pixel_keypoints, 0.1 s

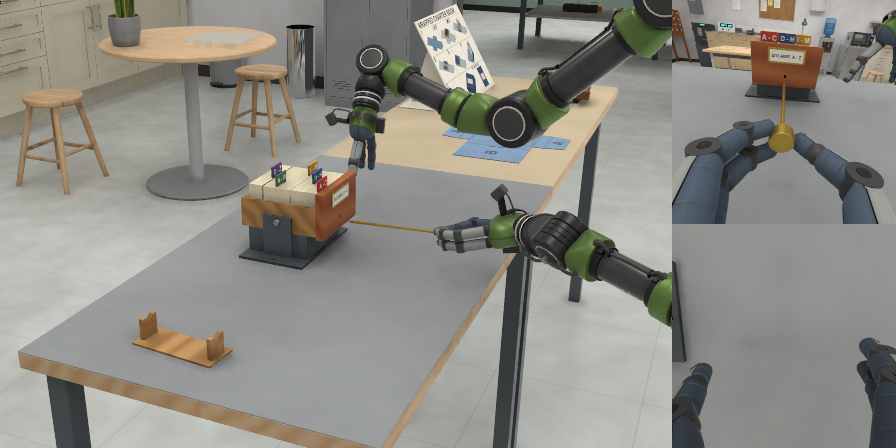R 49 -108 1920, -8 92 39, 25 -36 90, 126, tips 0 -79 143, 12 78 145, -12 77 145. L 201 18 1604, -89 6 46, 41 -34 85, 14, tips 0 16 145, 12 -17 146, -12 -13 145. Base. Camera 691, 0 -93 -37

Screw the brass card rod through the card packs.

R526346500t500499500i500501500m500500500 L671512502608510497605516504t500490496i500512495m500507498 B500500500
